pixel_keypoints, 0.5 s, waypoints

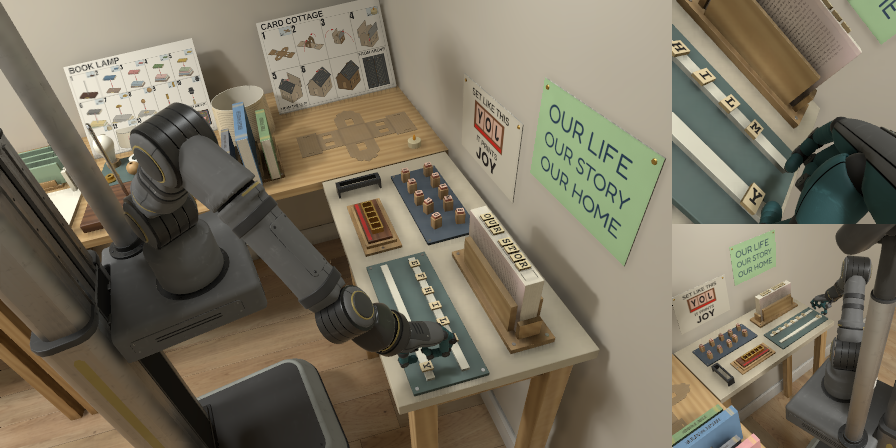R 149 219 742, 20 73 65, 96 -29 3, 18, tips 14 18 90, 14 61 91, 6 36 62. Base. Camera 713, -15 -74 -65

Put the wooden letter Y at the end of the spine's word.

R585654534582720531599712530t501505500i501495500m500500500
